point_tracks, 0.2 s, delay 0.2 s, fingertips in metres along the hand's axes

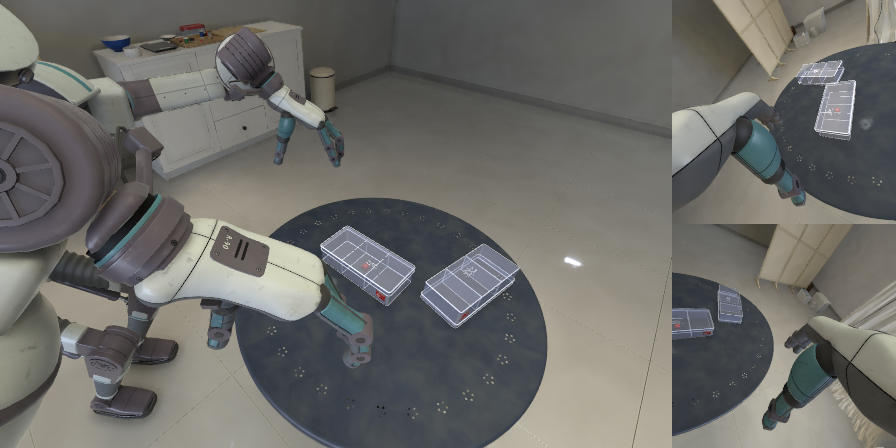R -55 121 338, 1 75 66, 100 1 -3, 119, tips 21 -14 152, 30 130 154, 6 130 155. L -70 -160 778, 1 75 66, -100 -1 3, 119, tips 22 14 152, 30 -130 154, 6 -130 154. Camera 1285, -1 -75 -66
0: (266.6, 260.6, 0.258)
1: (219.0, 335.0, 0.340)
2: (349.0, 338.2, 0.336)
3 thumb: (0.021, -0.014, 0.152)
4 index: (0.030, 0.130, 0.154)
5 middle: (0.006, 0.130, 0.155)
10: (302.8, 109.3, 0.699)
11: (278.2, 157.5, 0.780)
12: (334.8, 158.0, 0.776)
13 thumb: (0.022, 0.014, 0.152)
14 index: (0.030, -0.130, 0.154)
15 middle: (0.006, -0.130, 0.154)

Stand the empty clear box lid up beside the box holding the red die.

0: (286.5, 255.0, 0.270)
1: (237.4, 324.9, 0.354)
2: (362.2, 332.6, 0.345)
